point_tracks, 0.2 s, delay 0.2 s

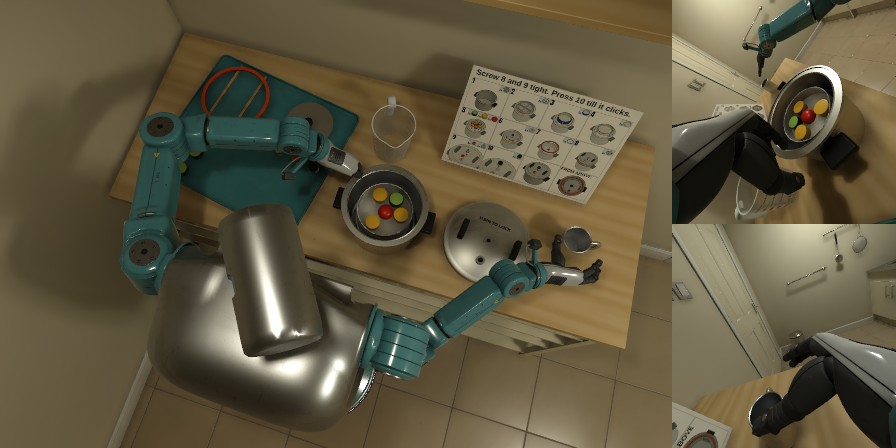R 588 68 1250, 57 -55 62, 79 57 -22, 92, tips 15 -7 124, 21 101 125, 4 100 125. L 26 -133 1310, 12 11 99, -96 -26 14, 27, tips 15 -18 124, 15 -75 126, 6 -44 74. Base. Camera 1395, -5 -30 -95
0: (561.7, 281.3, 1.176)
1: (555.9, 237.6, 1.262)
2: (597.1, 264.5, 1.237)
3: (0.015, -0.007, 0.124)
4: (0.021, 0.101, 0.125)
5: (0.004, 0.100, 0.125)
10: (339.9, 160.3, 1.191)
11: (336.4, 168.9, 1.313)
12: (353.8, 173.3, 1.306)
13: (0.015, -0.018, 0.124)
14: (0.015, -0.075, 0.126)
15: (0.006, -0.044, 0.074)
base: (0.000, 0.000, 0.000)

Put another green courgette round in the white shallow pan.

0: (561.7, 281.2, 1.176)
1: (555.8, 237.5, 1.262)
2: (597.2, 264.5, 1.237)
3: (0.015, -0.008, 0.124)
10: (309.3, 151.1, 1.204)
11: (305.8, 163.1, 1.325)
12: (323.7, 162.3, 1.322)
